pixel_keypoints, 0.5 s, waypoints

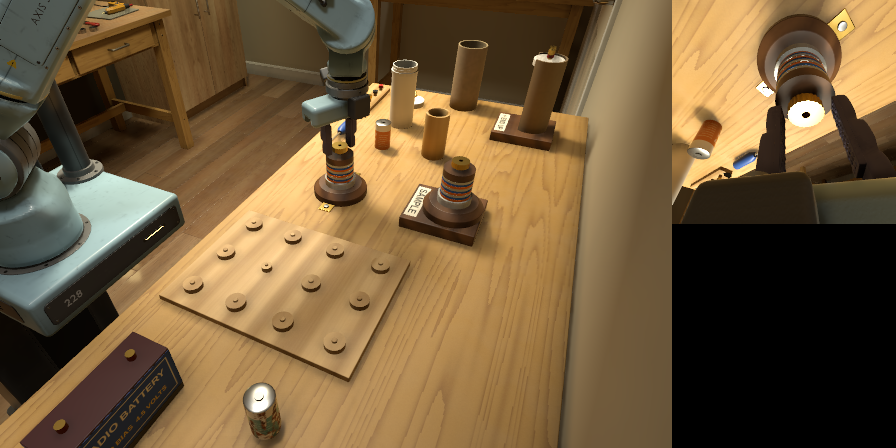R 21 -148 769, 3 77 64, -83 38 -42, 37. Camera 473, -2 -78 -63

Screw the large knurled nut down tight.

R500272509499361520503383494
